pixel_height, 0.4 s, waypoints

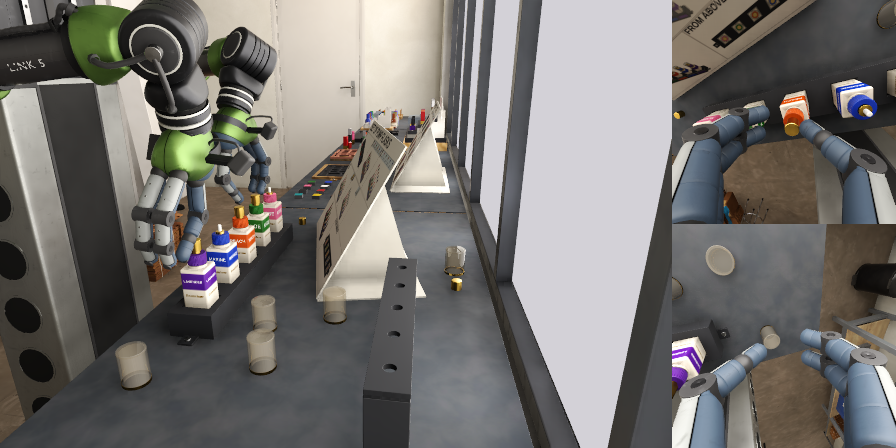R -197 195 499, -17 95 -28, -17 -31 -94, 33, tips 0 -26 145, 12 25 147, -12 25 146. L -168 202 814, 9 99 14, -52 16 -84, 31, tips 0 24 145, 12 -23 146, -12 -26 146. Base. Camera 377, -1 32 95, 100 2 0

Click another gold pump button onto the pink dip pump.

R172251182500500500501t500500500i500501500m500500500 L317158220502440504503t500502500i500497500m500500500 B500500500
